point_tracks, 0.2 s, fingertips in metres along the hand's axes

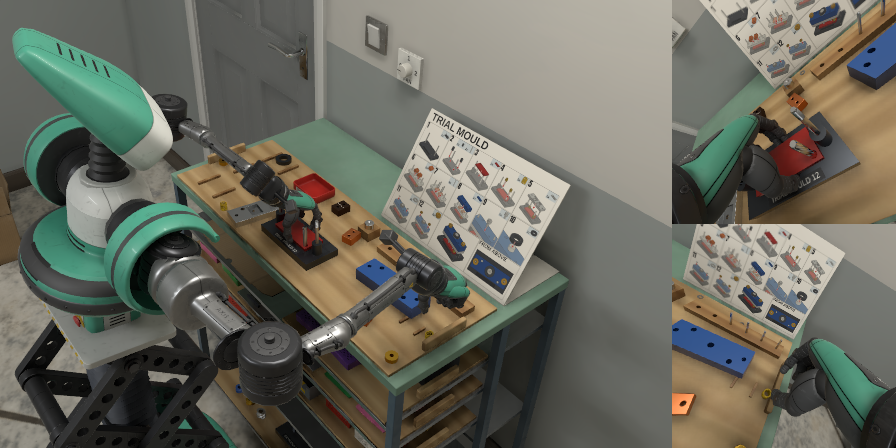R 194 160 1450, -12 67 73, 80 -37 48, 15, tips 15 26 124, 16 68 125, 6 44 74, -10 40 66, -21 39 60. L -82 23 1741, -1 79 62, -79 36 -48, 49, tips 15 -13 124, 24 -77 125, 6 -77 125, -10 -43 56, -22 -42 51. Base. Camera 1121, 0 -79 -61
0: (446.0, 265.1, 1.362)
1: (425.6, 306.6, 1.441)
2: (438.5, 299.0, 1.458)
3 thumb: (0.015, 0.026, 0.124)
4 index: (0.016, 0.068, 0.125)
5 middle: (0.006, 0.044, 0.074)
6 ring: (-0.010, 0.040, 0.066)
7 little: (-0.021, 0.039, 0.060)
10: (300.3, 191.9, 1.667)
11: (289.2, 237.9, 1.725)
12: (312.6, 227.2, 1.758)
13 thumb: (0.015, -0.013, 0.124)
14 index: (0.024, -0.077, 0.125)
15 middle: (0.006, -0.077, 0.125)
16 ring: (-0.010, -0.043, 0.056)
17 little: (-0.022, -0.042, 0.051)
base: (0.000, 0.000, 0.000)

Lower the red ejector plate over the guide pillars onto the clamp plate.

0: (446.1, 265.1, 1.362)
1: (425.5, 306.7, 1.442)
2: (438.6, 299.1, 1.459)
3 thumb: (0.015, 0.025, 0.124)
4 index: (0.015, 0.068, 0.125)
10: (300.7, 192.0, 1.668)
11: (291.3, 236.7, 1.728)
12: (309.8, 228.6, 1.755)
13 thumb: (0.016, -0.032, 0.122)
14 index: (0.023, -0.067, 0.124)
15 middle: (0.006, -0.068, 0.123)
16 ring: (-0.010, -0.043, 0.055)
17 little: (-0.021, -0.042, 0.051)
